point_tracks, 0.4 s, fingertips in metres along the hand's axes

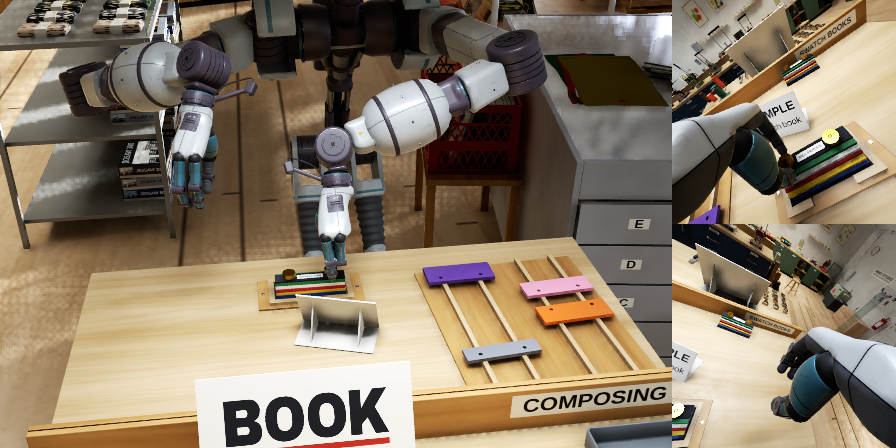R -270 -62 1604, 2 87 49, -28 48 -83, 42, tips 21 27 154, 34 89 155, 9 89 155. L -10 90 1728, 1 86 50, -11 -50 86, 14, tips 22 -34 153, 23 -82 154, 9 -55 85. Base. Camera 1022, -2 -86 -50
0: (193.1, 136.0, 1.545)
1: (205.8, 184.8, 1.630)
2: (192.6, 198.8, 1.578)
3 thumb: (0.021, 0.027, 0.154)
4 index: (0.034, 0.089, 0.155)
5 middle: (0.009, 0.089, 0.155)
10: (329.6, 216.2, 1.668)
11: (329.7, 260.6, 1.743)
12: (331.4, 269.2, 1.713)
13 thumb: (0.022, -0.034, 0.153)
14 index: (0.023, -0.082, 0.154)
15 middle: (0.009, -0.055, 0.085)
base: (0.000, 0.000, 0.000)

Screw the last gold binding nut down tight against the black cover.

0: (193.1, 136.2, 1.545)
1: (205.9, 185.0, 1.630)
2: (192.6, 199.0, 1.578)
5 middle: (0.009, 0.090, 0.154)
10: (329.6, 216.3, 1.668)
11: (330.0, 262.4, 1.737)
12: (331.1, 267.5, 1.719)
13 thumb: (0.020, -0.053, 0.149)
14 index: (0.026, -0.064, 0.150)
15 middle: (0.009, -0.055, 0.086)
